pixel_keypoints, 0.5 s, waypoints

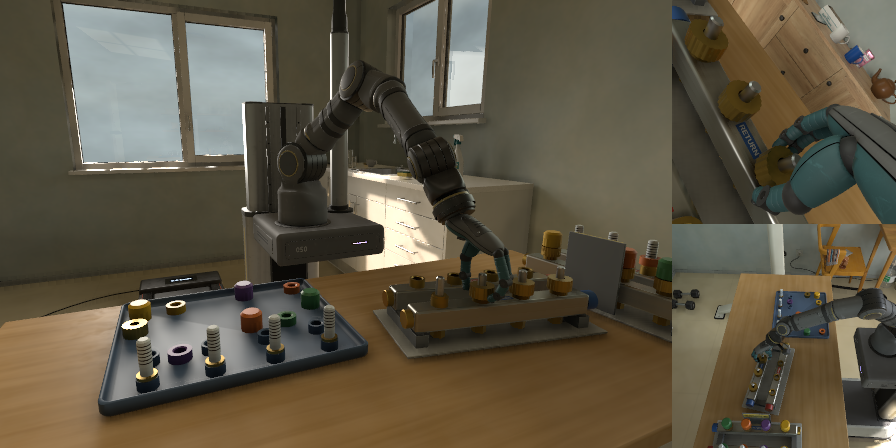R 223 99 607, -1 97 24, 56 20 -80, 37, tips 13 14 105, 20 63 105, 6 63 106. Base. Camera 307, 0 -98 -21

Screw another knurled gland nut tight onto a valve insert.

R651476502640585487651597507t502527492i499487497m499486495 B500500500
